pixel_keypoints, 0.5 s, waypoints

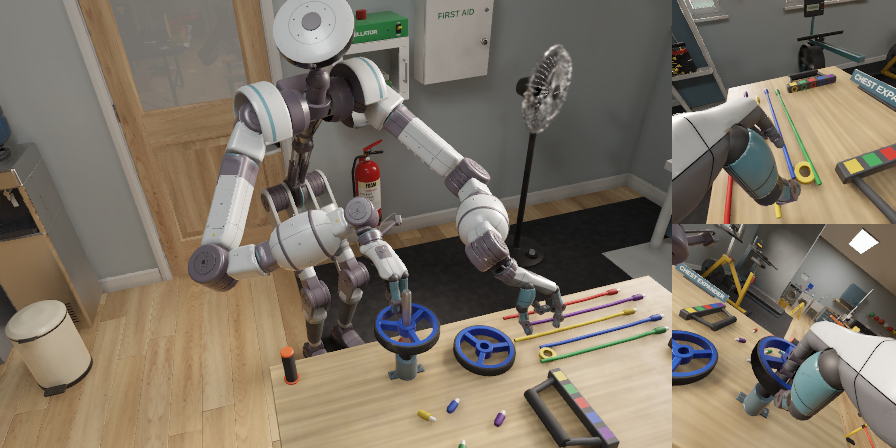R 156 207 1205, 16 95 27, 28 22 -93, 9, tips 19 38 153, 27 67 154, 5 67 154. L 540 263 1240, 18 97 15, -97 20 -15, 38, tips 22 -18 153, 21 -98 154, 8 -54 93. Base. Camera 1774, -8 -84 -54

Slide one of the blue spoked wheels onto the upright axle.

R554573518558633513561638520t504534488i502478490m501489494 L699583500693653500715644501t500500500i500500500m500500500 B500500500
